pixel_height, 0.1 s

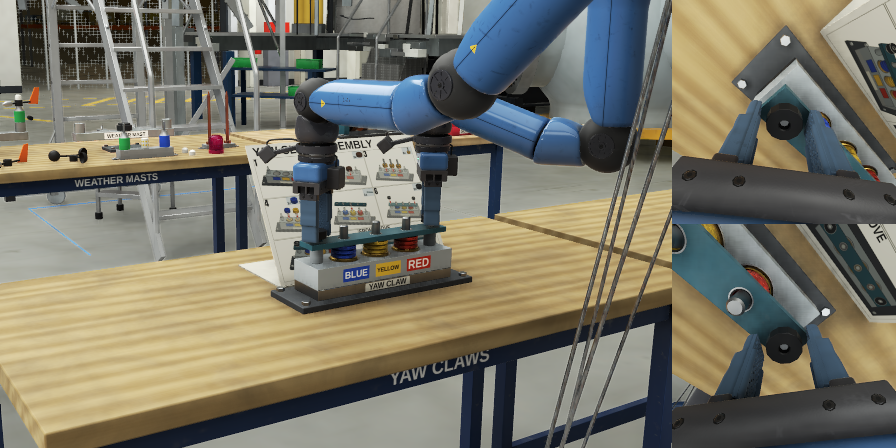R 179 340 1557, 0 100 0, 2 0 100, 46. L -30 340 1425, 0 100 0, 35 0 93, 46. Base. Camera 463, 0 22 97, 100 -1 0

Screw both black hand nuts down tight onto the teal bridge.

R429215123500447501500 L315230123500447500500 B500500500
